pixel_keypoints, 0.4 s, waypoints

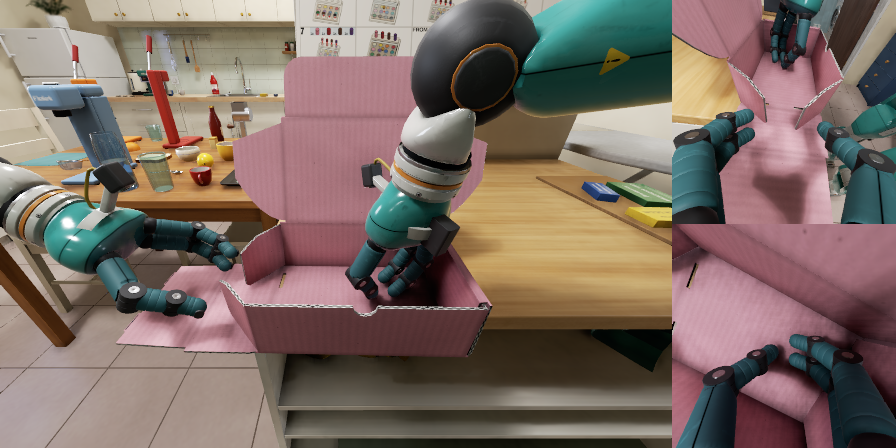R 58 76 316, -12 75 65, 87 -24 44, 11, tips 0 -15 145, 12 14 147, -12 13 146. L -148 61 294, 87 42 23, 3 44 -90, 70, tips 0 46 146, 12 -41 146, -12 -41 146. Base. Head 0 30. Camera 1065, 0 -87 -50

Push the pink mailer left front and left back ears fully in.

R574486515533604507555589513t500500500i500500500m500504503 L291513502385620492412543509t500501500i500496500m500496500 B500500500
